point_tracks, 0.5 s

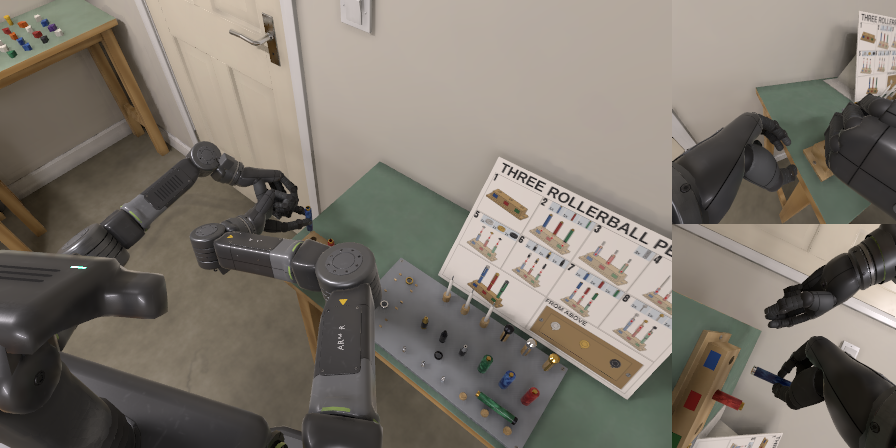R -70 -17 966, 96 6 27, -12 -78 61, 3, tips 16 33 124, 16 57 125, 7 45 63, -10 43 56, -22 42 51. L -124 -36 1057, 47 85 26, -76 53 -37, 30, tips 15 -25 124, 23 -69 125, 6 -69 125, -10 -40 66, -21 -39 60. Base. Camera 868, -5 -61 -79
0: (249.1, 211.4, 0.934)
1: (304.1, 219.2, 0.959)
2: (303.4, 211.3, 0.973)
3: (0.016, 0.033, 0.124)
4: (0.016, 0.057, 0.125)
5: (0.007, 0.045, 0.063)
6: (-0.010, 0.043, 0.056)
7: (-0.022, 0.042, 0.051)
10: (259.1, 164.8, 1.026)
11: (276.0, 213.5, 1.048)
12: (292.5, 202.9, 1.067)
13: (0.015, -0.025, 0.124)
14: (0.023, -0.069, 0.125)
15: (0.006, -0.069, 0.125)
16: (-0.010, -0.040, 0.066)
17: (-0.021, -0.039, 0.060)
base: (0.000, 0.000, 0.000)

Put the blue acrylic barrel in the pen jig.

0: (252.1, 221.8, 0.960)
1: (305.8, 227.2, 0.985)
2: (305.0, 220.3, 0.997)
3: (0.017, 0.038, 0.123)
4: (0.016, 0.053, 0.124)
5: (0.007, 0.044, 0.066)
6: (-0.010, 0.042, 0.058)
7: (-0.021, 0.041, 0.053)
10: (259.2, 164.7, 1.026)
11: (276.0, 213.5, 1.048)
12: (292.6, 202.8, 1.066)
13: (0.015, -0.024, 0.124)
15: (0.006, -0.070, 0.125)
16: (-0.010, -0.040, 0.067)
17: (-0.022, -0.039, 0.060)
